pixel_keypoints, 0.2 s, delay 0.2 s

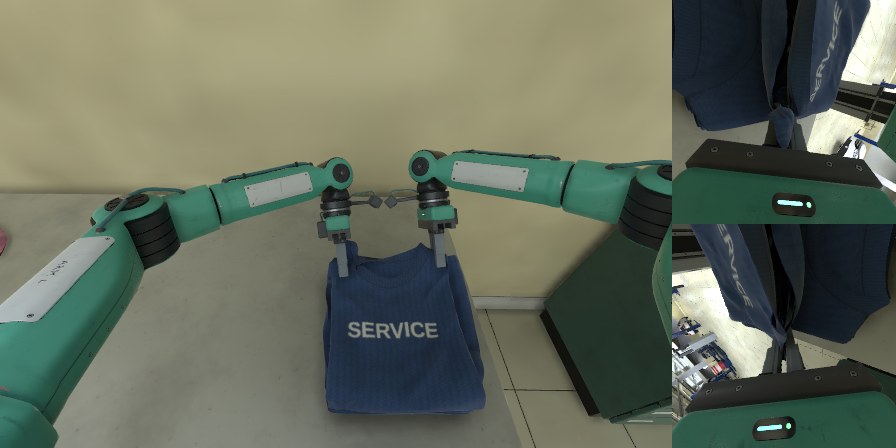R 228 82 663, 11 99 4, 0 -4 100, 7. L 16 102 660, 11 99 4, -1 4 -100, 9. Base. Head 0 46. Camera 1474, 0 -69 -72

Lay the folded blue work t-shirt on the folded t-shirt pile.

R592476541599554542596552531 L500489542505568542506566531 B500500500
